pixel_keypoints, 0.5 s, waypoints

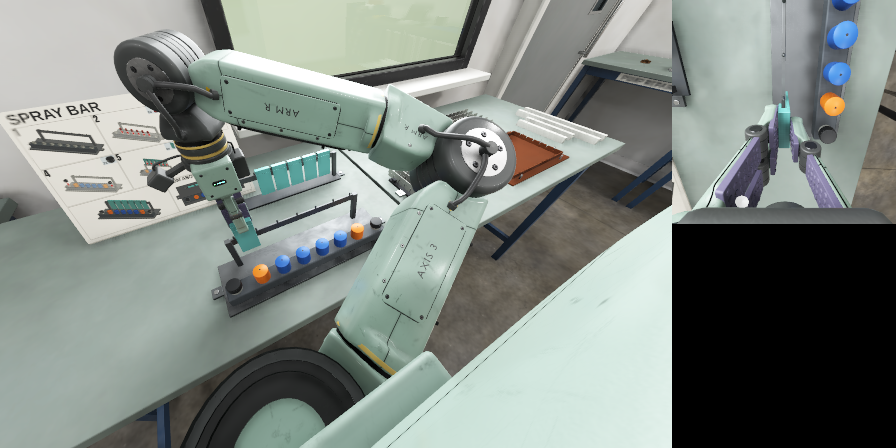R -187 -5 433, 0 67 74, 49 65 -58, 11. Base. Camera 452, 0 -67 -74

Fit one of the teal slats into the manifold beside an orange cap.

R383433550405500533407510548 B500500500
